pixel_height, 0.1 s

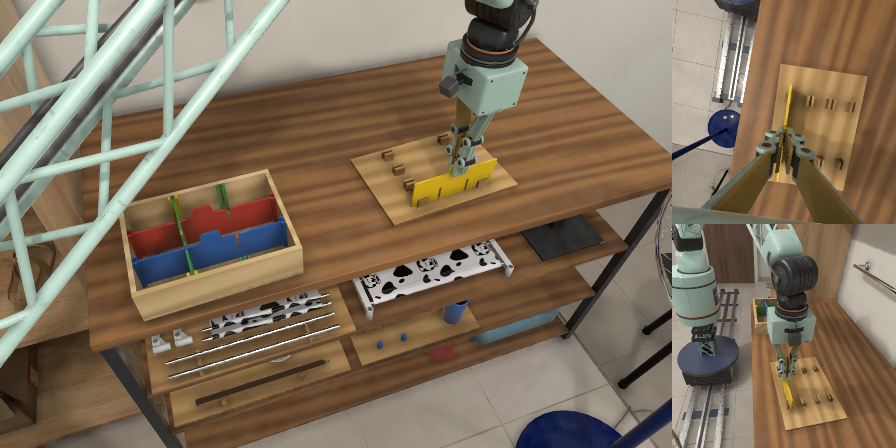R 254 690 760, 0 100 0, -40 0 91, 3. Camera 784, 1 76 66, 100 -2 0

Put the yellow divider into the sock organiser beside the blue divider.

R459160100500500500497
